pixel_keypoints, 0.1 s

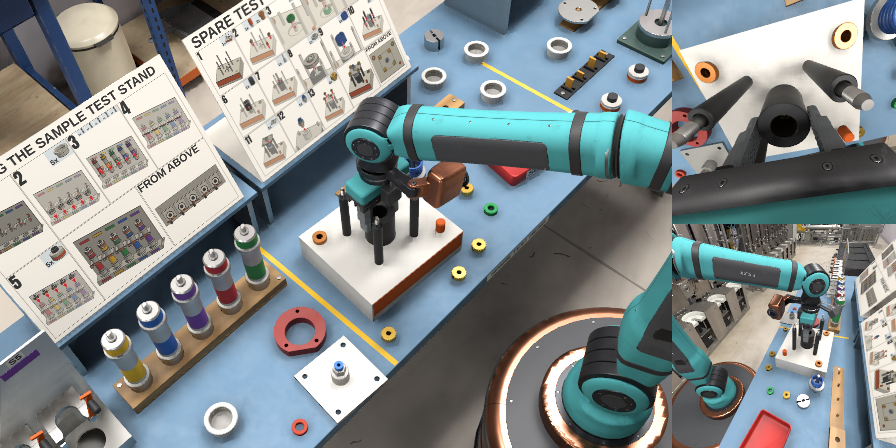R 80 -17 1368, 8 60 80, 75 -56 34, 58. Camera 1216, -7 -59 -80

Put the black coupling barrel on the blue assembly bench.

R539409487528490489555459487
